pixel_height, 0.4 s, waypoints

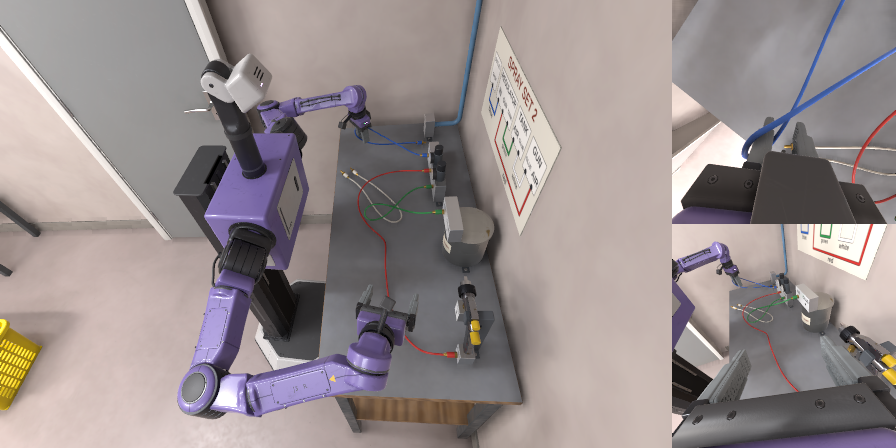R 36 751 380, 29 42 86, 95 -4 -31, 94. L -2 958 1232, 11 99 7, 51 0 -86, 28. Base. Camera 1080, -10 77 63, 99 12 0

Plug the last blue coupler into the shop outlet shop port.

R390295330500500500500 L362137126503504495502 B500500500
